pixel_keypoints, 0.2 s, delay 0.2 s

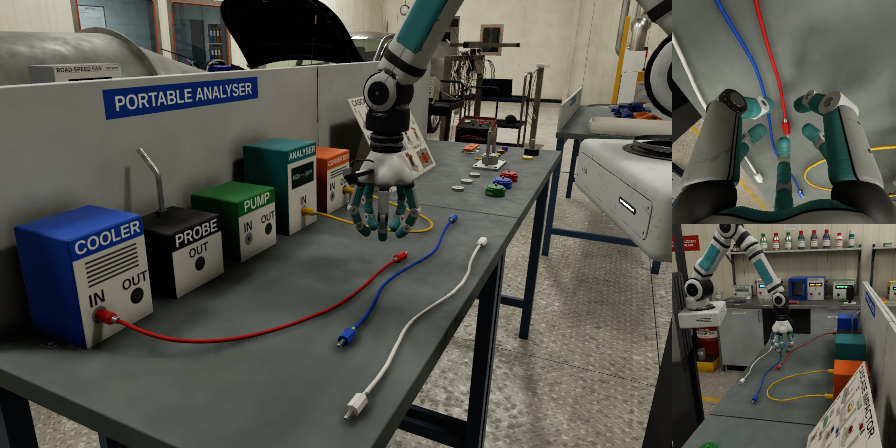R 90 8 1006, -1 95 32, 12 -32 94, 48, tips 0 -32 146, 31 -10 147, 19 26 147, -19 26 147, -31 -10 147. Base. Camera 419, 0 -95 -32

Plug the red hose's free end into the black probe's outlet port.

R558435520551534518559516520t500500500i501500500m500500500r500500500l500499500 B500500500
